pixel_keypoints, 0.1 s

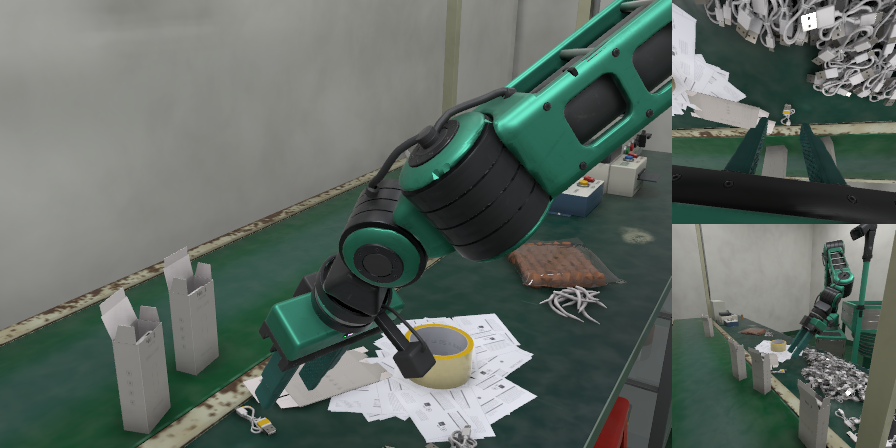R -52 177 739, -35 62 70, -78 21 -58, 47. Camera 1248, -1 -94 -34

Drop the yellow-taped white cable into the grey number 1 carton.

R482675515473742512422774513
